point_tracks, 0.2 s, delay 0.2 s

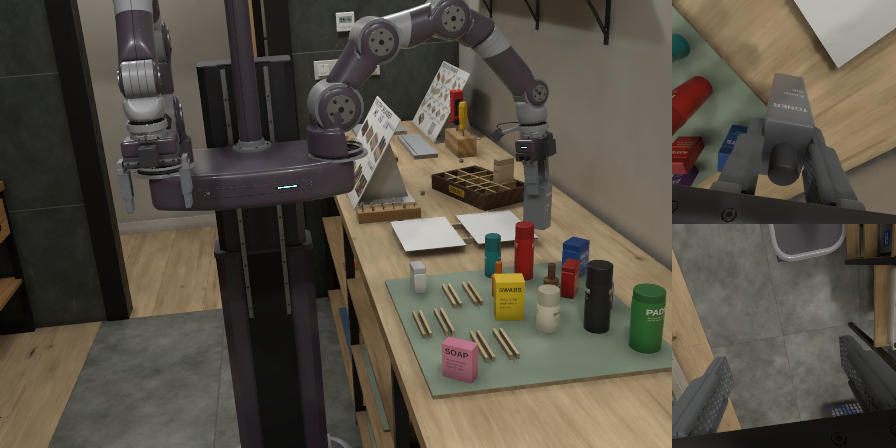R -323 -39 1310, 6 94 35, 99 -10 8, 94. L 476 -86 1687, 15 95 27, 68 -29 67, 36. Base. Camera 705, -7 -94 -34
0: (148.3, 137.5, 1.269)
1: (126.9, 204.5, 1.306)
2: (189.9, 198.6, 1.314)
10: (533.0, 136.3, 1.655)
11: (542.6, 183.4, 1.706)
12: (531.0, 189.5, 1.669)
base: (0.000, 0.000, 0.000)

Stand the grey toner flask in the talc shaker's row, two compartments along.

0: (148.5, 136.7, 1.271)
1: (127.1, 203.8, 1.308)
2: (190.0, 197.9, 1.316)
10: (532.6, 136.0, 1.657)
11: (541.7, 183.5, 1.706)
12: (531.4, 188.9, 1.672)
base: (-0.092, 0.001, 0.002)
